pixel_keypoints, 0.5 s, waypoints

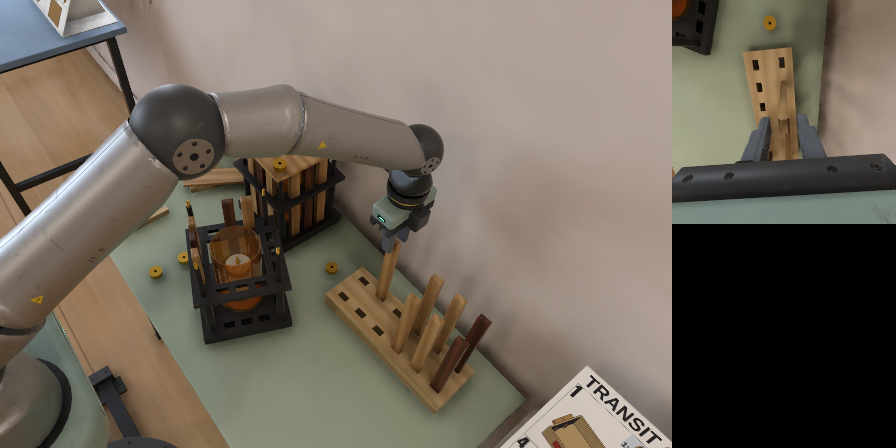R 108 29 935, -6 62 78, 74 -49 45, 30. Base. Camera 985, 6 -62 -78

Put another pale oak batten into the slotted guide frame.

R566474526 B500500500
